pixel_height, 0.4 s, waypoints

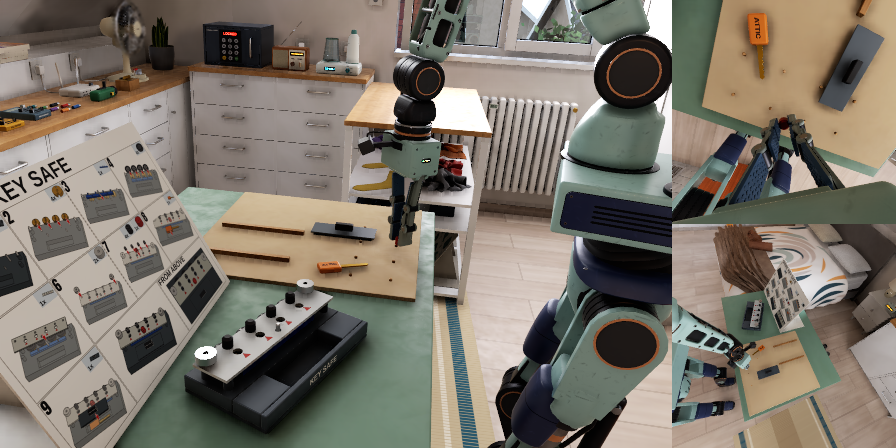R 140 418 943, -1 100 1, -46 -2 89, 17. Base. Camera 476, 2 40 92, 100 -5 0

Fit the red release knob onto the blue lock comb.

R388211117500490499492
